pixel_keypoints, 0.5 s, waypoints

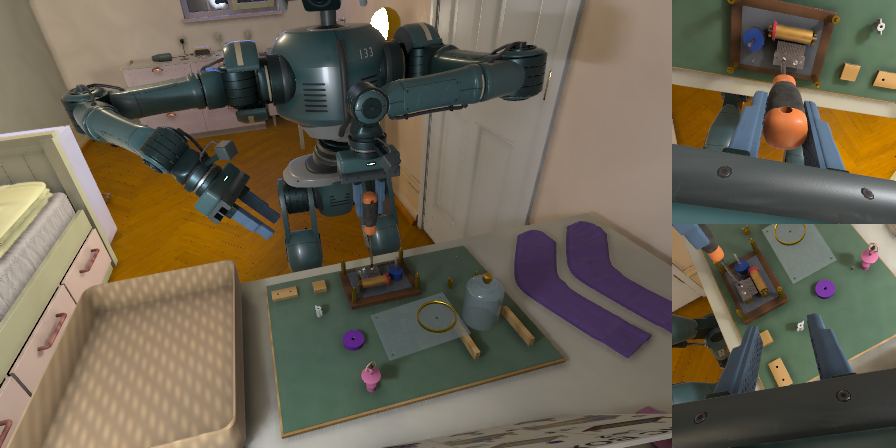R -120 -1 674, 76 57 30, -8 55 -83, 41. L 67 -32 752, 7 83 55, -98 15 -10, 30. Base. Camera 590, -7 -84 -55

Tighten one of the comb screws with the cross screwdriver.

R376438500 L532394503530474516537480491
